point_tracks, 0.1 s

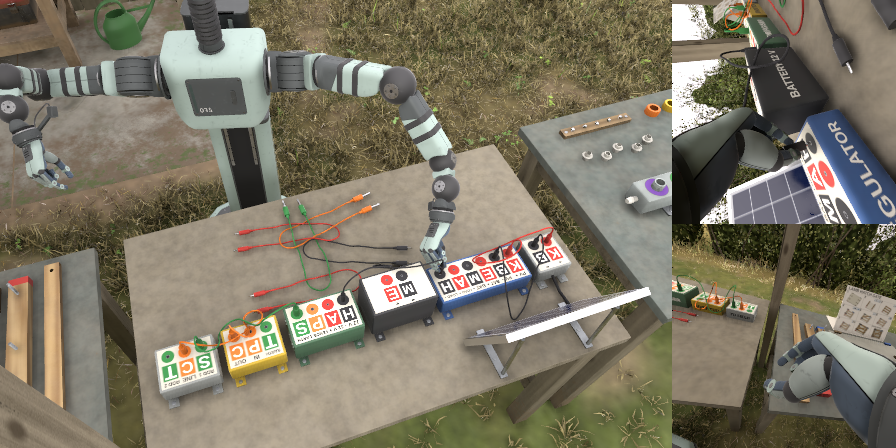R -672 -108 1290, 53 51 68, -4 81 -58, 14, tips 12 21 104, 13 58 105, 6 36 62, -8 34 55. L 270 109 1339, 41 87 27, 78 -49 38, 2, tips 13 -30 105, 13 -49 106, 5 -38 52, -9 -36 46. Base. Camera 1238, 0 -58 -81
0: (19.9, 150.3, 1.209)
1: (67.6, 174.4, 1.300)
2: (62.9, 184.8, 1.280)
3: (0.012, 0.021, 0.104)
4: (0.013, 0.058, 0.105)
5: (0.006, 0.036, 0.062)
6: (-0.008, 0.034, 0.055)
10: (422.3, 224.9, 1.306)
11: (442.3, 263.1, 1.343)
12: (436.4, 267.5, 1.335)
13: (0.013, -0.030, 0.105)
14: (0.013, -0.049, 0.106)
15: (0.005, -0.038, 0.052)
16: (-0.009, -0.036, 0.046)
base: (0.000, 0.000, 0.000)

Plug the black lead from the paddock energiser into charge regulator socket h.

0: (20.0, 150.3, 1.209)
1: (67.8, 174.3, 1.300)
2: (63.0, 184.8, 1.280)
5: (0.005, 0.036, 0.062)
10: (423.0, 224.8, 1.310)
11: (442.2, 263.6, 1.345)
12: (436.8, 267.5, 1.337)
13: (0.015, -0.044, 0.100)
14: (0.015, -0.035, 0.101)
16: (-0.009, -0.037, 0.046)
